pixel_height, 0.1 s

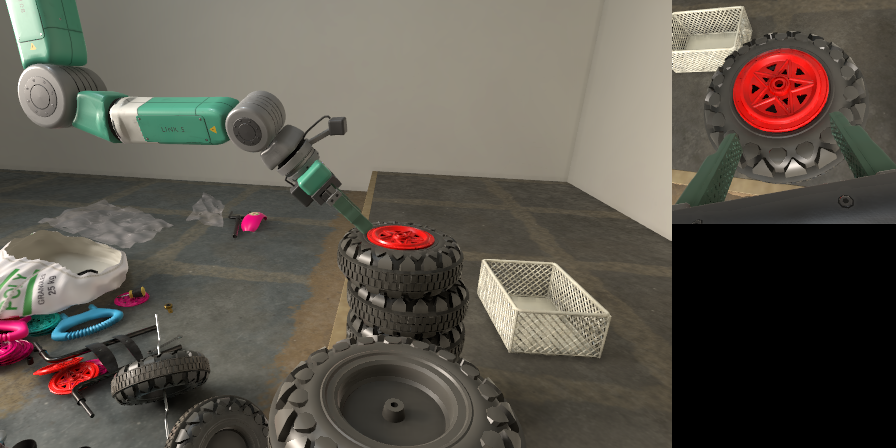R 43 214 683, 72 69 8, 15 -4 -99, 80. Camera 610, 1 32 95, 100 -3 0

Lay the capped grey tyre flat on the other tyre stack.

R337226379496495495500
